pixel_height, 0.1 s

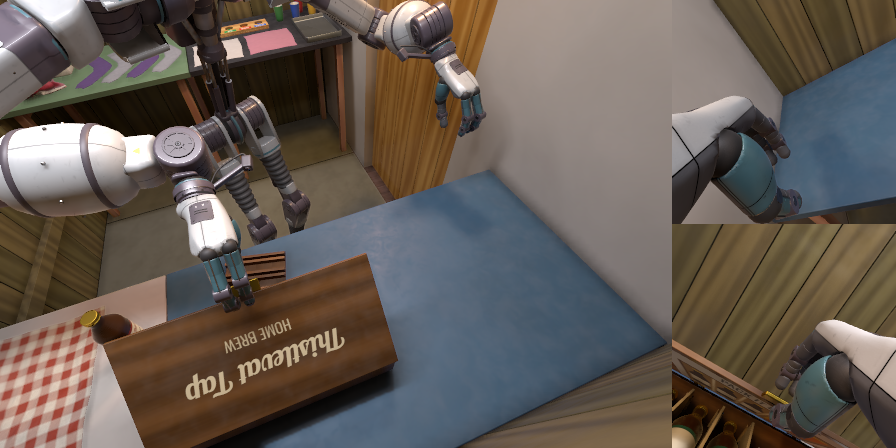R -185 465 228, 20 85 -48, 30 -52 -80, 22, tips 22 36 154, 30 78 155, 6 79 154. L 294 516 729, 11 98 -15, -57 18 80, 46, tips 21 -25 153, 30 -91 155, 6 -91 154. Base. Camera 717, -5 79 61, 100 6 0

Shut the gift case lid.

R244285216495501498499t499502499i500501501m500500500 L453124201500500500501t500500500m500500500 B500500500
